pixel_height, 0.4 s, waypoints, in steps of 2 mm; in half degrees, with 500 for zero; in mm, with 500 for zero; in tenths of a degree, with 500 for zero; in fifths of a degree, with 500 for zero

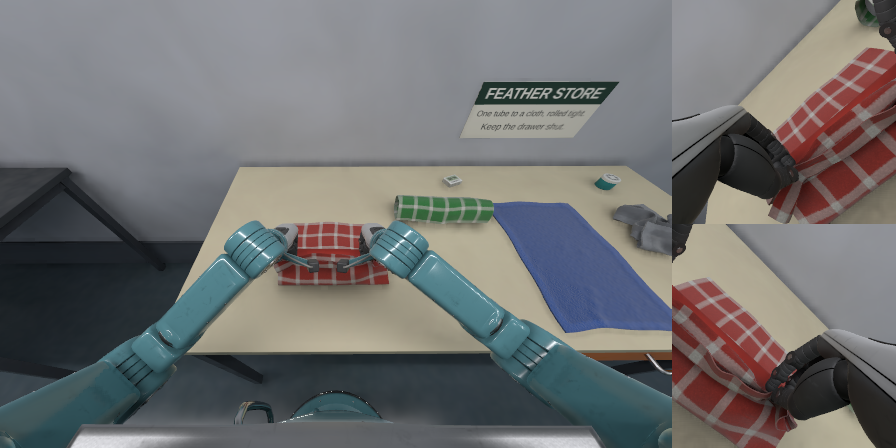R 80 475 311, 0 100 4, -1 -4 100, 0, tips 15 47 122, 26 51 124, 5 55 124. L -108 475 309, 0 100 4, 0 4 -100, 0, tips 15 -43 123, 18 -57 125, 5 -53 123. Base. Head 0 49. Camera 1372, 0 75 66, 100 0 0

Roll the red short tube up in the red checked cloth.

R365245447497500500500t504523488i493486493m500491496 L293246447497500500500t504475488i502519492m500506497 B500500500
